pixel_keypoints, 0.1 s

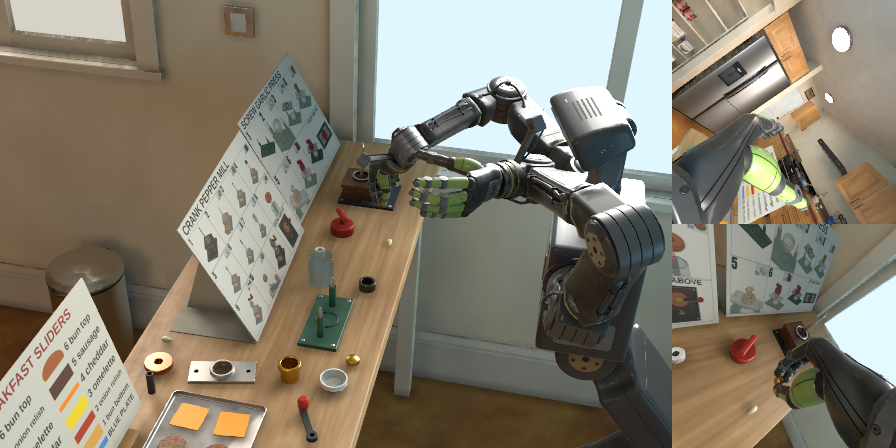R 106 -58 2195, 0 84 55, -38 -51 77, 7, tips 15 36 124, 24 58 125, 6 57 125, -10 41 58, -22 41 52. L 134 -85 1473, -98 -22 1, 11 -48 87, 96, tips 15 12 123, 21 -106 124, 4 -106 125, -13 -107 122, -28 -104 102. Base. Camera 1291, 1 -83 -56

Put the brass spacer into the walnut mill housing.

R541368513541436514537431511t501507498i499496499m500497499r500500500l500500500 L656443500 B500500500
